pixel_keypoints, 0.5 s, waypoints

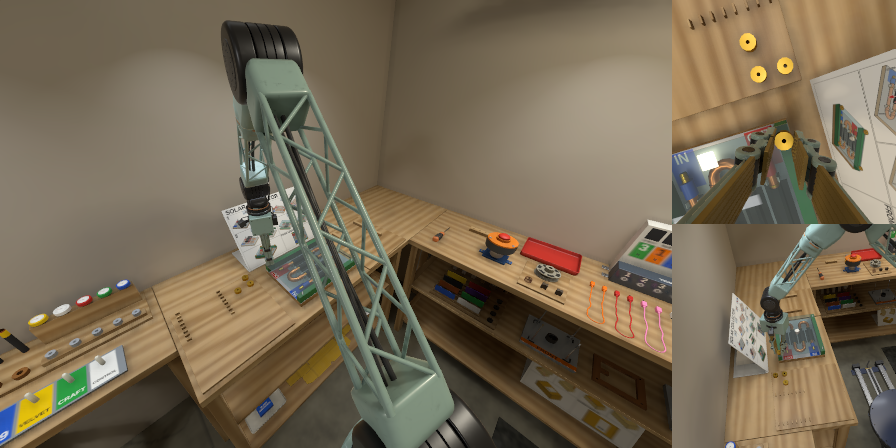R -294 149 1019, 0 84 54, -33 -51 80, 26. Base. Camera 759, 0 -85 -53

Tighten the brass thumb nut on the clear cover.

R428516501431551512434547490
